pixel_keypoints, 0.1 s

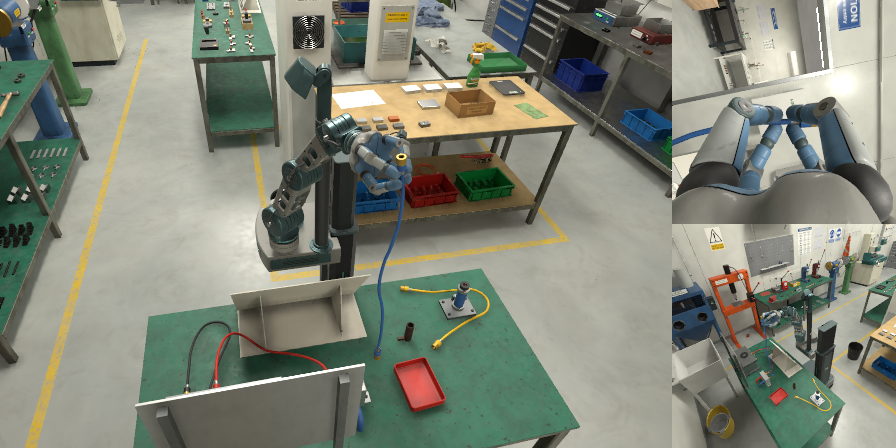R 130 -98 906, 46 50 -73, -74 -25 -63, 14, tips 0 -15 154, 17 0 156, 0 17 156, -16 0 156. Base. Camera 1271, 4 -75 -66

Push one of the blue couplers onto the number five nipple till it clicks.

R533393500566429495559424505t500508496i482500490m500482490r517500490 B500500500
